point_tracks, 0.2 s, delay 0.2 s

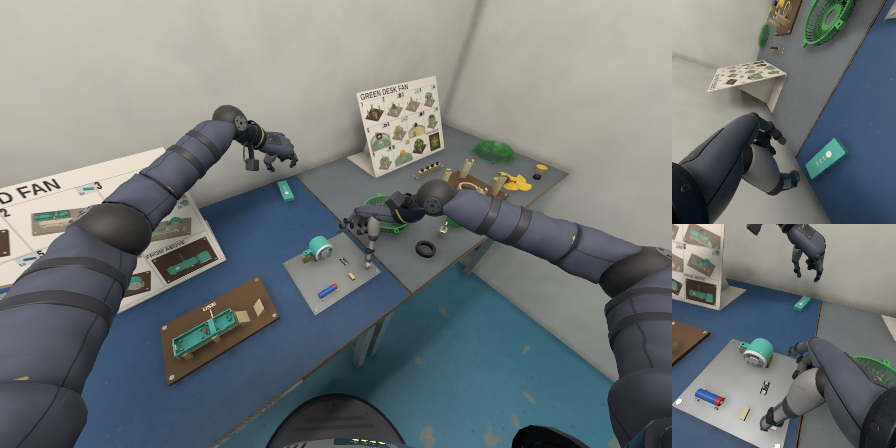R 45 46 571, -41 81 42, -58 -58 57, 70, tips 15 -11 123, 15 105 124, 6 43 74, -10 40 66, -21 39 60. L -171 -183 714, -17 32 93, -92 28 -27, 29, tips 15 -16 124, 15 -77 125, 6 -44 74, -10 -40 66, -22 -39 59. Base. Camera 503, 0 -70 -72
0: (375.6, 200.9, 0.521)
1: (364.2, 252.7, 0.545)
2: (342.2, 230.4, 0.596)
3: (0.015, -0.011, 0.123)
4: (0.015, 0.105, 0.124)
5: (0.006, 0.043, 0.074)
6: (-0.010, 0.040, 0.066)
7: (-0.021, 0.039, 0.060)
10: (279.0, 140.8, 0.602)
11: (273.6, 167.3, 0.707)
12: (288.8, 164.1, 0.720)
13: (0.015, -0.016, 0.124)
14: (0.015, -0.077, 0.125)
15: (0.006, -0.044, 0.074)
16: (-0.010, -0.040, 0.066)
17: (-0.022, -0.039, 0.059)
base: (0.000, 0.000, 0.000)

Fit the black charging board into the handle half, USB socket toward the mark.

0: (375.1, 202.1, 0.518)
1: (361.5, 251.8, 0.548)
2: (343.9, 232.6, 0.593)
3: (0.015, -0.001, 0.124)
4: (0.015, 0.095, 0.126)
10: (279.0, 140.8, 0.602)
11: (273.5, 167.3, 0.707)
12: (288.8, 164.1, 0.720)
14: (0.015, -0.076, 0.125)
15: (0.007, -0.044, 0.074)
17: (-0.021, -0.039, 0.059)
